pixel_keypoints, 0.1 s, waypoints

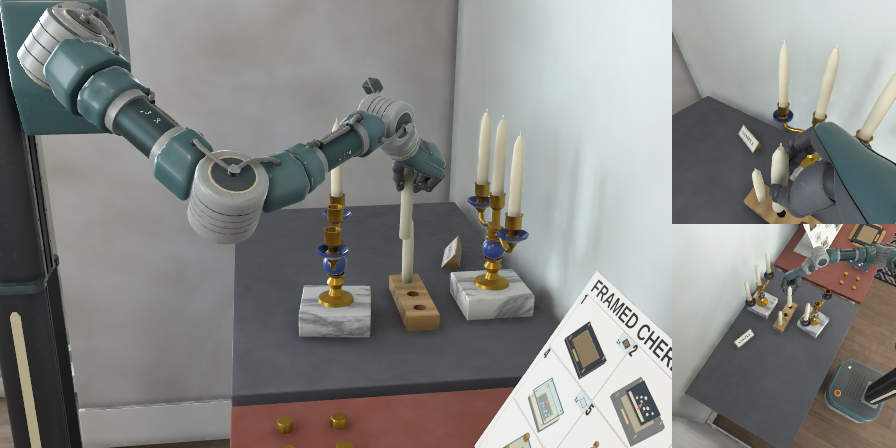R 133 -74 1406, -20 59 78, 94 -12 33, 12, tips 15 32 124, 24 59 126, 6 60 126, -10 41 57, -22 42 51. Base. Camera 671, -1 -94 -34

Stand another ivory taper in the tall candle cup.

R557334469539405475550404471t502515495i499492497m499492496r500502499l500500500 B500500500
